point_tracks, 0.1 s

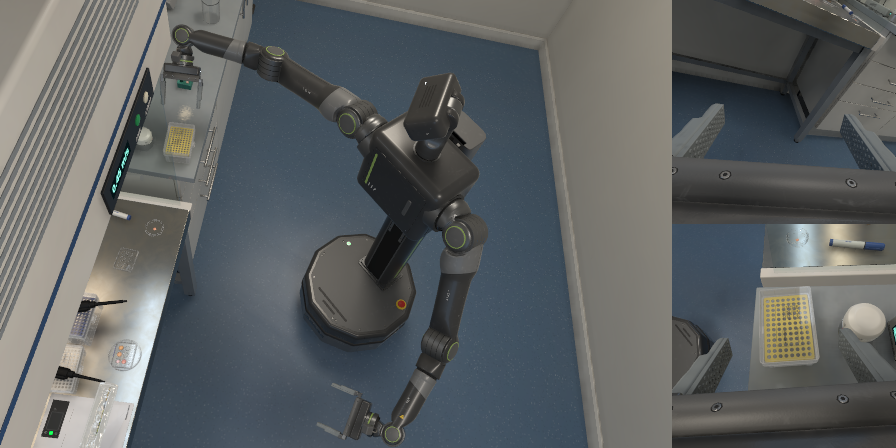R -508 -397 1748, -13 96 26, -99 -9 -14, 101. L -23 545 1603, -91 -30 29, 37 -91 21, 110. Camera 2479, 17 -47 -87
0: (181.7, 64.0, 1.717)
1: (198.7, 104.2, 1.757)
2: (160.7, 99.6, 1.740)
10: (364.3, 420.7, 1.568)
11: (335.2, 383.5, 1.617)
12: (319.3, 425.8, 1.590)

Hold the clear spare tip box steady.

0: (182.3, 68.4, 1.735)
1: (199.0, 108.1, 1.774)
2: (161.5, 103.6, 1.758)
10: (362.7, 421.6, 1.586)
11: (334.0, 384.7, 1.634)
12: (318.2, 426.6, 1.607)
